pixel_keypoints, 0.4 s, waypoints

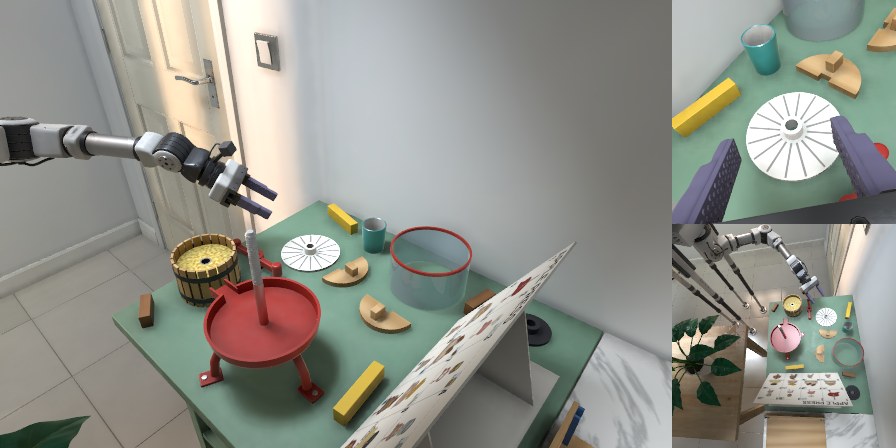R -150 -45 993, 84 47 26, -5 55 -83, 68. Base. Camera 646, -2 -83 -55

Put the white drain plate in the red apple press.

R408455525457477523452508525
